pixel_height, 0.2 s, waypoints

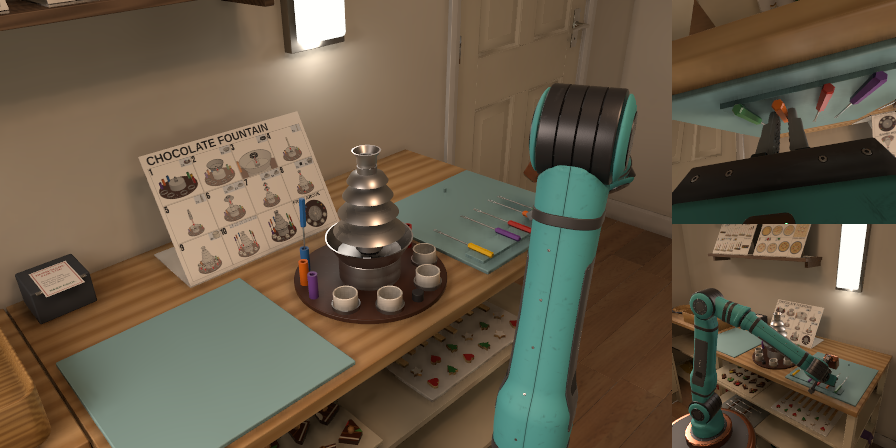R 441 689 1294, -46 71 54, -76 0 -65, 12. Camera 729, -3 47 88, 100 5 0

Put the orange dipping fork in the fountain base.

R534205068498497498494
